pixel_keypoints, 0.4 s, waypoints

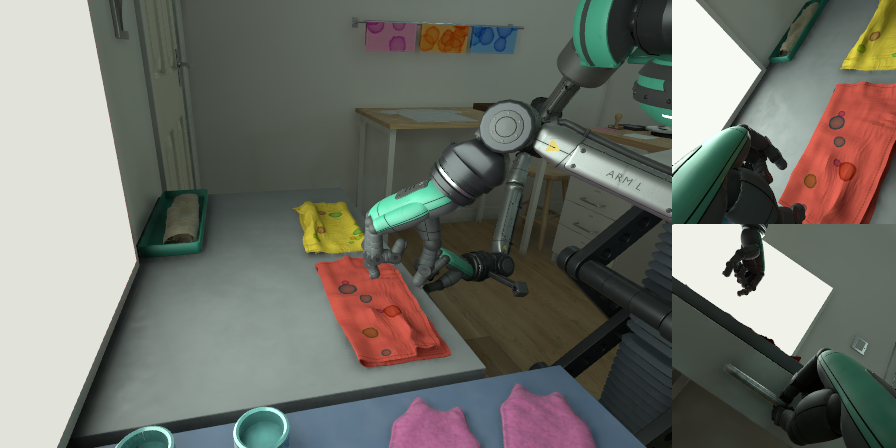R 160 129 816, -82 55 -16, -40 -75 -53, 0, tips 15 41 123, 17 51 125, 6 45 63, -10 42 56, -22 41 51. L 78 63 526, -1 92 39, 94 15 -31, 26, tips 15 -18 125, 15 -75 125, 7 -44 74, -10 -40 66, -21 -39 59. Base. Camera 1089, 2 -92 -39

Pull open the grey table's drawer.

R633542502589598504586588504t504530484i507467480m500500500r499500500l500500500 L567437499580577499541566500t499500500i500500501m500500500r500500499l500500500 B500500500
